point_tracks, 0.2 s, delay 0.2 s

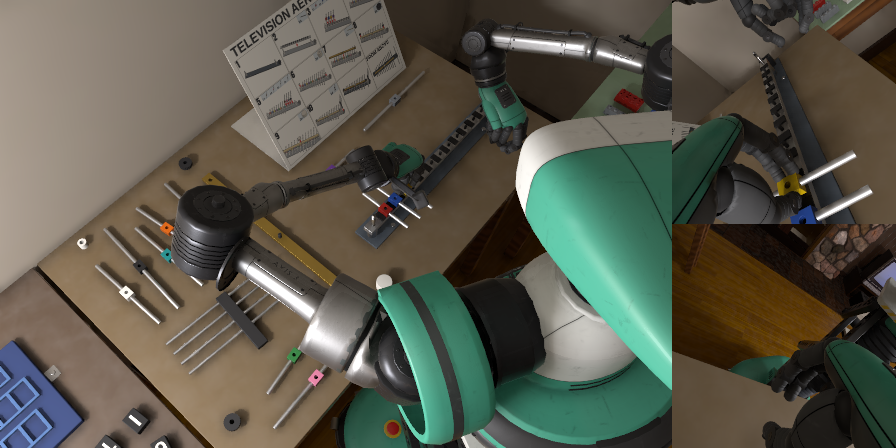R 340 -178 1148, 1 51 86, 56 71 -42, 28, tips 15 25 124, 24 68 125, 6 68 125, -10 40 66, -22 39 60. L 144 -80 1142, 8 41 91, -63 73 -28, 13, tips 14 -32 124, 23 -60 126, 6 -61 125, -10 -43 56, -22 -42 51. Base. Camera 1835, 0 -48 -87
0: (514.9, 96.2, 1.045)
1: (491.3, 129.7, 1.159)
2: (507.2, 144.5, 1.138)
3: (0.015, 0.025, 0.124)
4: (0.024, 0.068, 0.125)
5: (0.006, 0.068, 0.125)
6: (-0.010, 0.040, 0.066)
7: (-0.022, 0.039, 0.060)
10: (407.3, 153.2, 1.033)
11: (400.1, 189.6, 1.138)
12: (409.6, 178.3, 1.147)
13: (0.014, -0.032, 0.124)
14: (0.023, -0.060, 0.126)
15: (0.006, -0.061, 0.125)
16: (-0.010, -0.043, 0.056)
17: (-0.022, -0.042, 0.051)
base: (0.000, 0.000, 0.000)

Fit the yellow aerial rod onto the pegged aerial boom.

0: (514.9, 96.2, 1.045)
1: (491.3, 129.7, 1.158)
2: (507.2, 144.5, 1.138)
6: (-0.010, 0.041, 0.066)
7: (-0.021, 0.039, 0.059)
10: (406.5, 155.7, 1.041)
11: (401.5, 189.6, 1.147)
12: (407.2, 182.6, 1.153)
13: (0.016, -0.049, 0.118)
14: (0.022, -0.051, 0.122)
15: (0.006, -0.054, 0.122)
16: (-0.010, -0.042, 0.056)
17: (-0.021, -0.042, 0.051)
